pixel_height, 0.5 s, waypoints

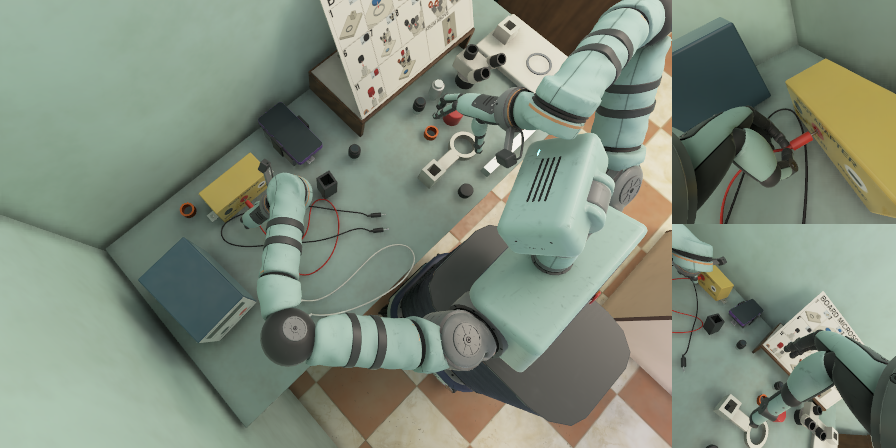R 232 628 349, 0 100 0, -68 0 73, 81, tips 13 -10 103, 18 89 104, 3 90 105. L -186 903 277, -14 91 39, 73 -18 66, 0, tips 14 -31 90, 16 -43 92, 5 -37 55. Base. Camera 940, 1 96 26, 100 -1 0

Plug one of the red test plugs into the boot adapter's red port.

R457130312500500500500 L253209037500500500501t502492496i502508495m500500498 B500500500
